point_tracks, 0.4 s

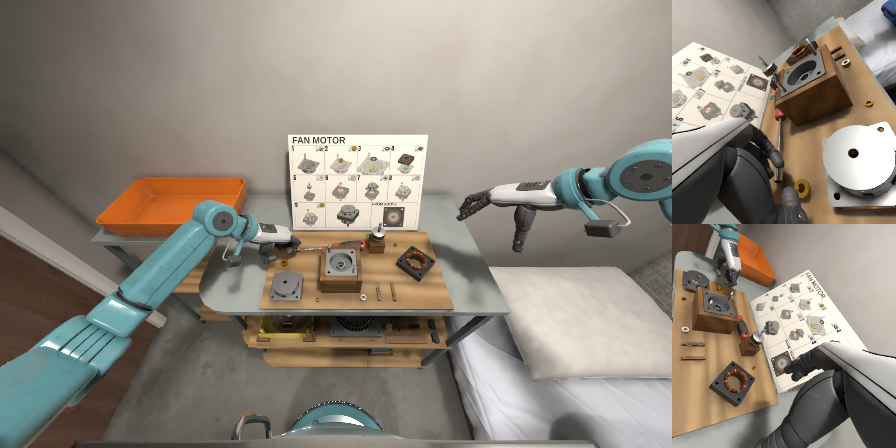R 323 13 475, 0 68 73, -65 -56 52, 96, tips 15 -12 123, 21 106 124, 4 106 125. L -150 92 630, 0 68 73, -86 37 -34, 16, tips 16 -24 106, 17 -66 107, 6 -44 73. Base. Head 0 47. Camera 575, 0 -68 -73
0: (522.0, 183.1, 0.387)
1: (516.8, 245.7, 0.445)
2: (461.8, 214.3, 0.505)
3: (0.015, -0.012, 0.123)
4: (0.021, 0.106, 0.124)
5: (0.004, 0.106, 0.125)
10: (273.1, 227.0, 0.543)
11: (275.7, 258.4, 0.624)
12: (287.8, 253.0, 0.636)
13: (0.016, -0.024, 0.106)
14: (0.017, -0.066, 0.107)
15: (0.006, -0.044, 0.073)
base: (0.000, 0.000, 0.000)
head: (0.000, 0.823)

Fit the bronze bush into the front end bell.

0: (522.0, 183.1, 0.387)
1: (516.7, 245.7, 0.445)
2: (461.8, 214.3, 0.505)
10: (273.0, 228.2, 0.545)
11: (275.6, 259.3, 0.626)
12: (287.6, 254.0, 0.639)
13: (0.017, -0.025, 0.106)
14: (0.017, -0.069, 0.108)
15: (0.006, -0.044, 0.074)
head: (0.002, 0.824)
